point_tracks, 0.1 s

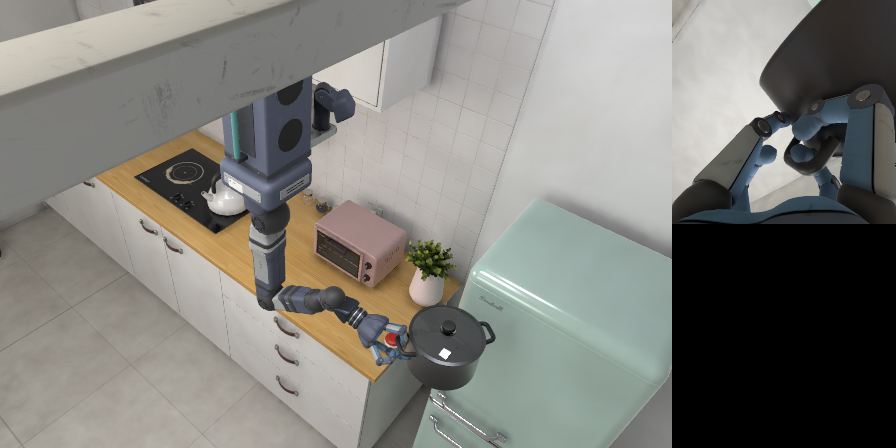R 190 357 1414, 79 59 -20, 31 -66 -69, 6, tips 0 2 146, 22 0 108, -1 23 110, -23 0 108. Base. Camera 1680, 6 -75 -66
0: (369.7, 327.1, 1.437)
1: (403.3, 357.1, 1.422)
2: (407.1, 352.5, 1.405)
3: (0.000, 0.002, 0.146)
4: (0.022, 0.000, 0.108)
5: (-0.001, 0.023, 0.110)
6: (-0.023, 0.000, 0.108)
base: (0.000, 0.000, 0.000)

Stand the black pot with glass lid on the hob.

0: (369.8, 326.8, 1.438)
1: (403.9, 356.4, 1.422)
2: (407.7, 351.5, 1.403)
3: (0.000, -0.002, 0.148)
4: (0.028, 0.000, 0.115)
5: (-0.012, 0.022, 0.094)
base: (0.000, 0.001, 0.000)
